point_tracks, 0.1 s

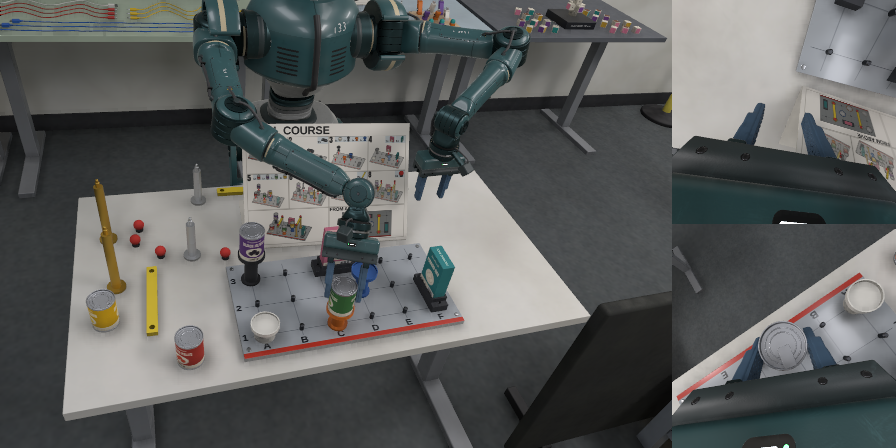R 15 143 1102, -16 98 11, -99 -16 -1, 53. L 235 -76 1356, -12 75 65, -95 11 -31, 52. Base. Camera 934, 12 -75 -65
0: (351.5, 235.3, 1.089)
1: (359.8, 295.4, 1.103)
2: (324.6, 289.9, 1.102)
10: (440.6, 153.0, 1.277)
11: (415.6, 194.0, 1.345)
12: (441.2, 191.3, 1.367)
base: (0.000, 0.000, 0.000)

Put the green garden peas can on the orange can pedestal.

0: (352.4, 230.9, 1.081)
1: (363.3, 291.9, 1.095)
2: (322.7, 285.6, 1.094)
